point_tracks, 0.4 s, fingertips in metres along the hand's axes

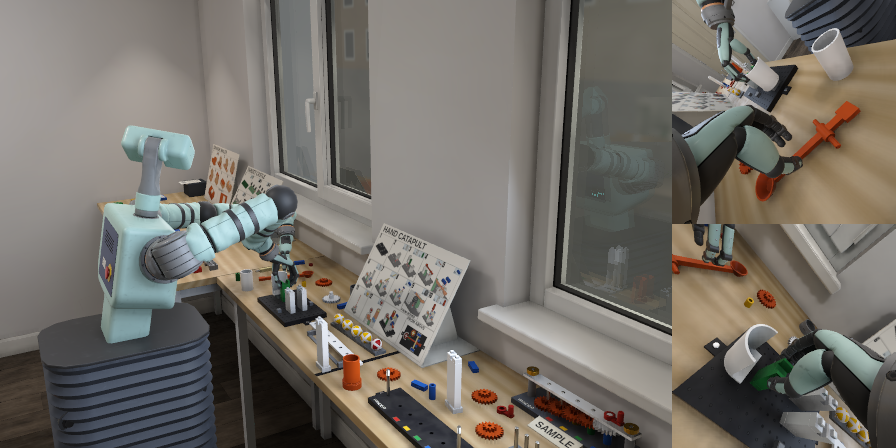R -166 191 2077, 0 97 25, 89 -11 44, 20, tips 12 25 104, 18 57 104, 3 58 104. L -180 156 2317, 3 96 27, -16 -26 95, 25, tips 12 -20 104, 18 -58 105, 3 -58 105. Base. Camera 816, -3 -96 -27
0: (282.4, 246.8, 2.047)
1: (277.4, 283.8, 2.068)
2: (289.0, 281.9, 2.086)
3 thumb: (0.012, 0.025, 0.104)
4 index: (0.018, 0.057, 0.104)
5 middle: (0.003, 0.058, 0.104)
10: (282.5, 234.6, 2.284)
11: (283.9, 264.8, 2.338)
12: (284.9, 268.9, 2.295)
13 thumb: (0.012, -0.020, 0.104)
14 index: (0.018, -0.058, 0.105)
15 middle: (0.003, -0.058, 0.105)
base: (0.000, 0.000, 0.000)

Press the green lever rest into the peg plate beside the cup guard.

0: (282.8, 246.6, 2.048)
1: (277.7, 283.6, 2.069)
2: (289.3, 281.7, 2.086)
3 thumb: (0.012, 0.024, 0.105)
4 index: (0.018, 0.059, 0.105)
5 middle: (0.003, 0.059, 0.104)
10: (283.1, 241.5, 2.292)
11: (284.4, 271.4, 2.346)
12: (285.4, 275.7, 2.302)
13 thumb: (0.013, -0.020, 0.104)
